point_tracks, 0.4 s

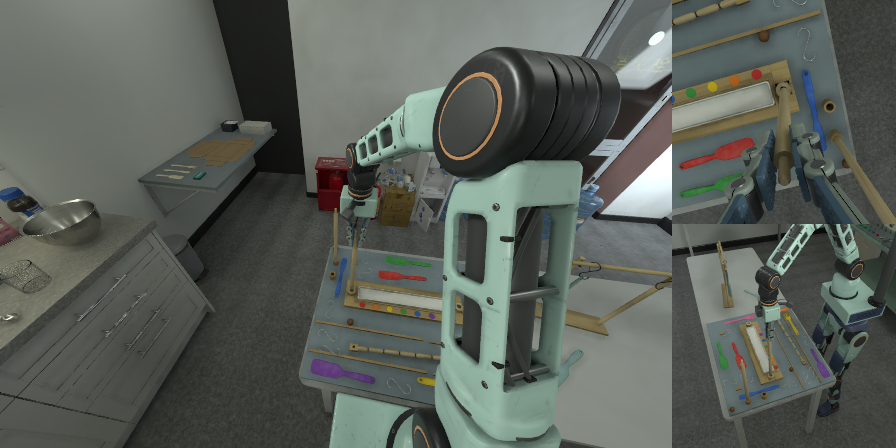R 63 51 708, 0 74 67, -98 -12 13, 14. Base. Camera 1599, 0 -74 -67
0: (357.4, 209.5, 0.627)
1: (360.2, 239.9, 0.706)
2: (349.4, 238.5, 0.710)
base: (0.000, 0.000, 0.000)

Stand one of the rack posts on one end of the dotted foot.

0: (357.2, 212.4, 0.633)
1: (357.8, 241.8, 0.713)
2: (351.5, 241.0, 0.715)
